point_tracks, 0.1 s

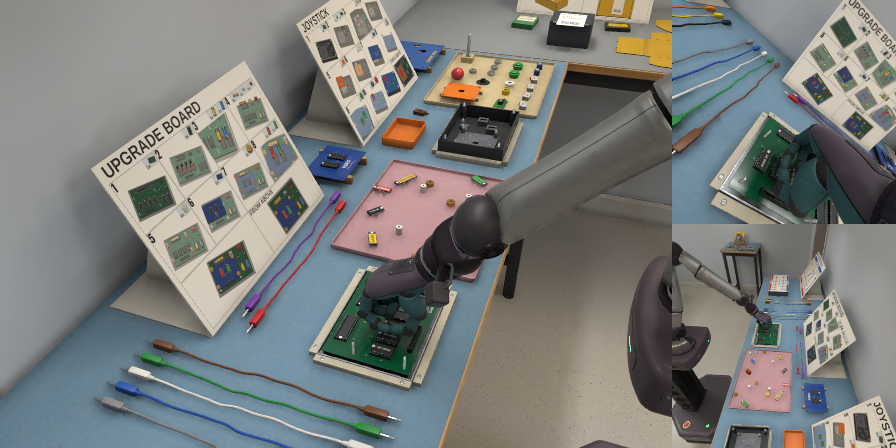R 78 158 939, 3 82 57, -92 -20 34, 0, tips 18 38 106, 19 51 108, 6 44 74, -10 40 66, -21 39 60. Base. Camera 693, -3 -82 -57
0: (389.8, 267.2, 0.871)
1: (394.9, 333.5, 0.936)
2: (381.9, 330.0, 0.943)
3: (0.018, 0.038, 0.106)
4: (0.019, 0.051, 0.108)
5: (0.006, 0.044, 0.074)
6: (-0.010, 0.040, 0.066)
7: (-0.021, 0.039, 0.060)
base: (0.000, 0.000, 0.000)

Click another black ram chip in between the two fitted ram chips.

0: (389.6, 270.8, 0.874)
1: (394.8, 336.7, 0.939)
2: (381.8, 333.1, 0.945)
3: (0.018, 0.043, 0.106)
5: (0.006, 0.044, 0.073)
